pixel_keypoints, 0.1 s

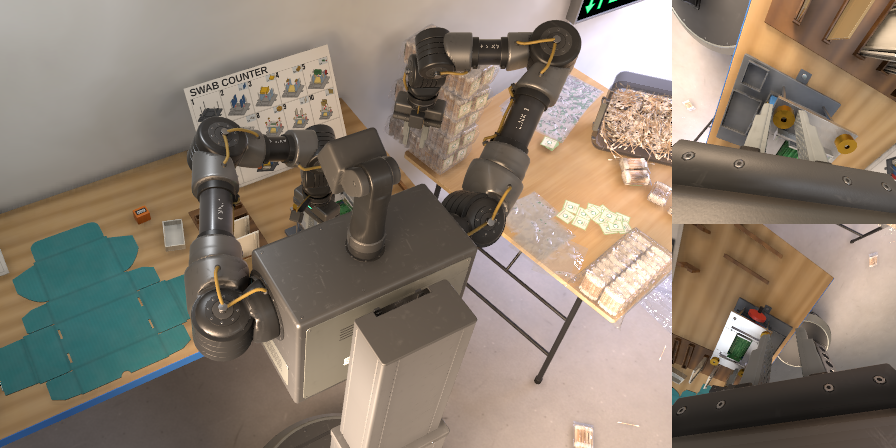R 184 -198 1799, -5 64 77, 96 24 -13, 29. L -50 15 1845, -5 64 77, -70 -58 43, 28. Base. Camera 1557, 5 -64 -77

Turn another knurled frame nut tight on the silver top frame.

R584316500 L480459500476504497481512503 B500500500
